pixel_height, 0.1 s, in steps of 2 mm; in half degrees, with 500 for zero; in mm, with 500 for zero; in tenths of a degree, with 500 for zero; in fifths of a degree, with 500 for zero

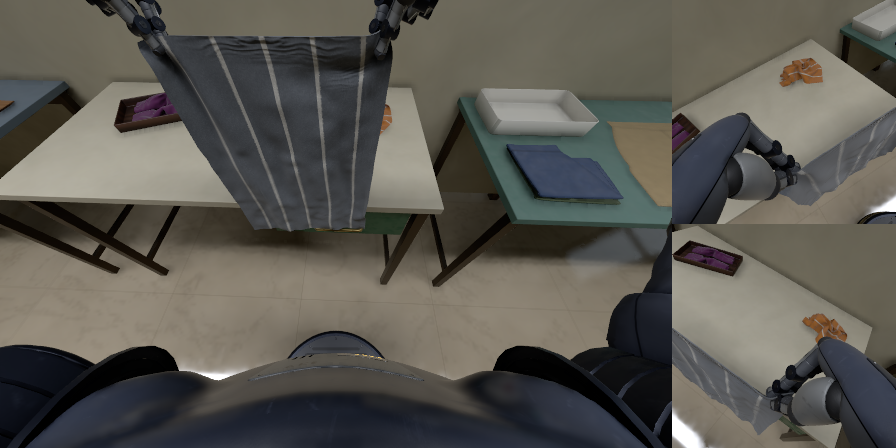R 55 112 338, -32 93 -18, -18 13 98, 0, tips 15 40 125, 25 46 124, 6 51 127, -10 43 56, -22 42 51. L -222 110 341, 31 93 -19, -19 -13 -97, 0, tips 15 -42 125, 24 -47 125, 7 -49 127, -10 -43 56, -22 -42 51. Base. Head 0 57. Camera 1404, 0 84 54, 100 0 0

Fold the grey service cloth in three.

R378042646500500500500t504532485i493488494m498483490r500500500l501499501 L155039647500500500501t503469485i495513494m497516490r500500500l501501500 B504500528
